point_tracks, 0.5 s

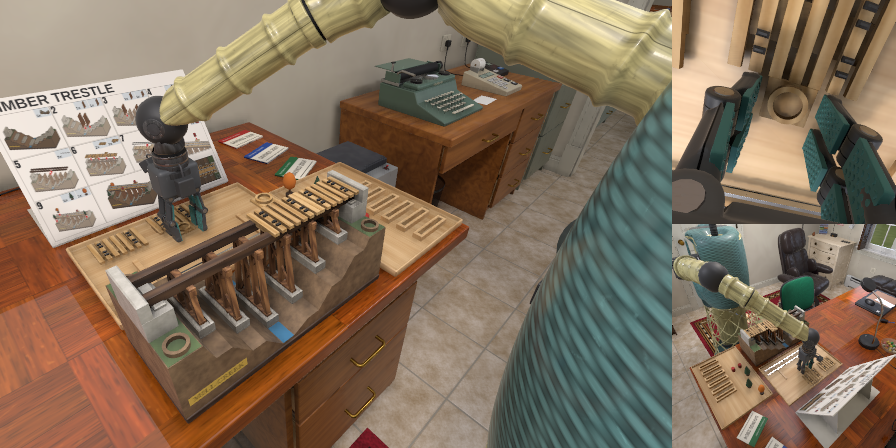R -324 2 820, -5 82 58, 69 -39 60, 46. Base. Camera 525, 4 -81 -58
0: (173.7, 174.4, 0.751)
1: (170.2, 229.9, 0.800)
2: (198.7, 218.0, 0.840)
base: (0.000, 0.000, 0.000)

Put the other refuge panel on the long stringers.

0: (173.5, 175.5, 0.751)
1: (173.9, 229.3, 0.806)
2: (195.5, 220.0, 0.837)
